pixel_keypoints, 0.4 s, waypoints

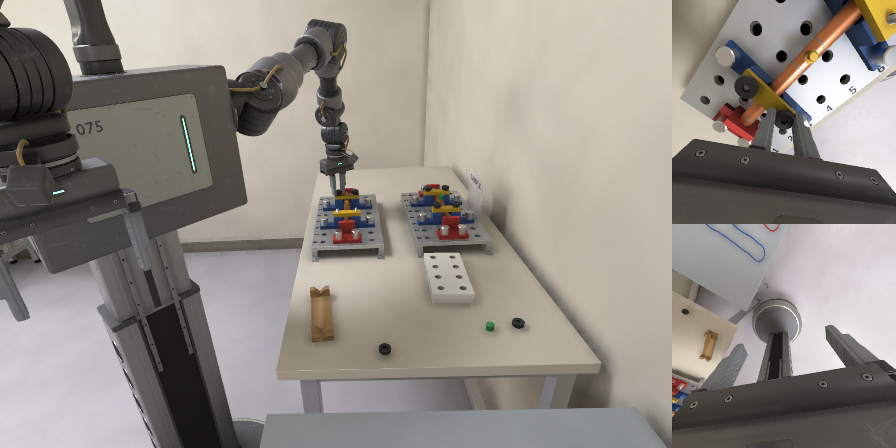R -269 61 420, 6 90 43, -71 34 -61, 110. L 8 -119 1398, 6 90 43, -86 27 -43, 24. Camera 611, -6 -90 -43

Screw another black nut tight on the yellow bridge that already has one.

R209425499 L499401500497453492506445508
